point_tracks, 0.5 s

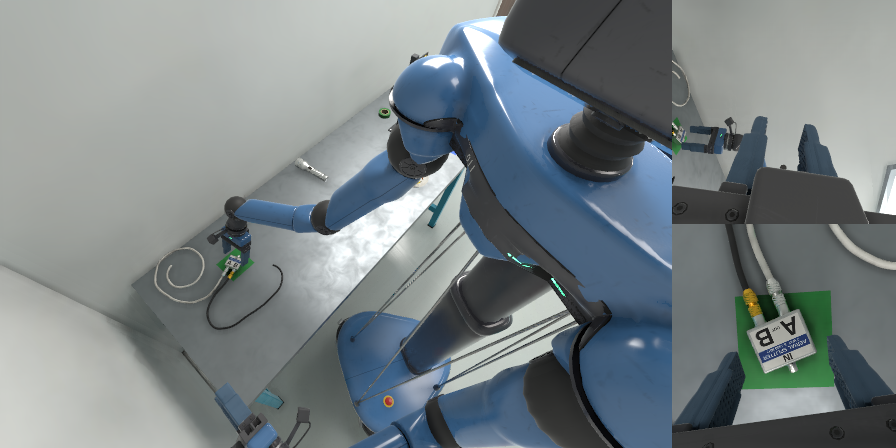R -363 115 1145, -22 74 63, -82 -49 29, 76. L -215 331 610, -70 -65 29, 29 -63 -72, 31. Base. Camera 1074, 2 -54 -84
0: (235.3, 230.6, 1.069)
1: (244.6, 261.6, 1.131)
2: (225.2, 247.8, 1.159)
10: (262.9, 447.9, 0.575)
11: (224.0, 391.2, 0.591)
12: (223.1, 397.7, 0.629)
base: (0.000, 0.000, 0.000)

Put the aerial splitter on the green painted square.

0: (234.1, 216.7, 1.023)
1: (243.9, 249.8, 1.085)
2: (223.8, 235.8, 1.113)
10: (263.2, 447.9, 0.575)
11: (224.3, 391.2, 0.591)
12: (223.3, 397.6, 0.628)
